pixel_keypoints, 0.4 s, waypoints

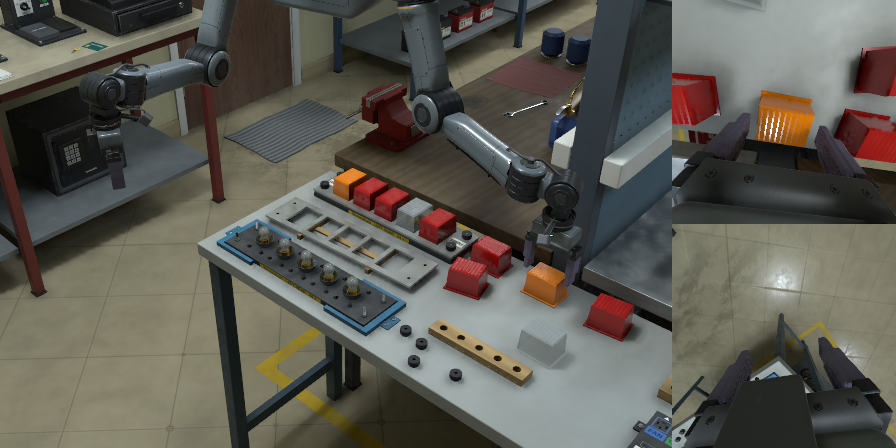R -511 -119 1868, 1 83 56, -33 -53 78, 94. L 470 101 1776, 0 82 57, -73 -39 56, 91. Base. Camera 1154, -1 -83 -56

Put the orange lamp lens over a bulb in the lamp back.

R272353500 L717509505688560505731591505 B500500500
